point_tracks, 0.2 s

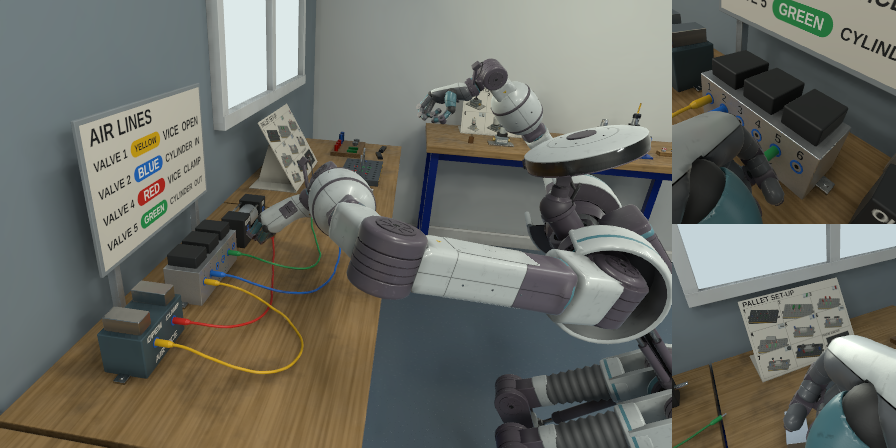R 311 -344 1574, -49 87 -5, -67 -34 66, 8, tips 24 38 133, 26 78 135, 9 55 93. L -195 27 1299, -40 47 79, 70 -40 59, 10, tips 24 -37 133, 26 -80 135, 9 -54 93. Base. Camera 657, 5 -91 -41
0: (444.4, 90.7, 1.580)
1: (430.7, 121.9, 1.564)
2: (424.0, 120.2, 1.583)
3: (0.024, 0.038, 0.133)
4: (0.026, 0.078, 0.135)
5: (0.009, 0.055, 0.093)
10: (277.9, 211.8, 1.204)
11: (269.2, 230.6, 1.308)
12: (260.6, 235.0, 1.290)
13: (0.024, -0.037, 0.133)
14: (0.026, -0.080, 0.135)
15: (0.009, -0.054, 0.093)
base: (0.000, 0.000, 0.000)

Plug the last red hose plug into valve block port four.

0: (444.4, 90.7, 1.580)
1: (430.6, 121.9, 1.564)
2: (423.9, 120.2, 1.583)
5: (0.008, 0.055, 0.093)
10: (283.8, 208.2, 1.248)
11: (276.4, 226.8, 1.353)
12: (267.5, 230.0, 1.337)
13: (0.024, -0.036, 0.133)
14: (0.026, -0.081, 0.135)
15: (0.009, -0.055, 0.092)
